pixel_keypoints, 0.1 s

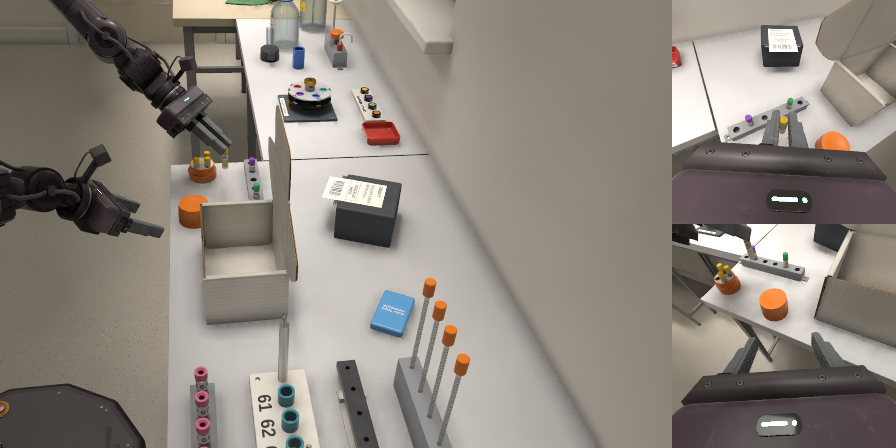R -342 -10 1152, 55 21 81, 65 50 -57, 78. L -223 -155 1272, 73 67 16, -34 55 -76, 11. Base. Camera 776, 7 -79 -60

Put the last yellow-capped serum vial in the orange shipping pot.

R250467499295471499322511499 L329300529367370525373364517 B500500500
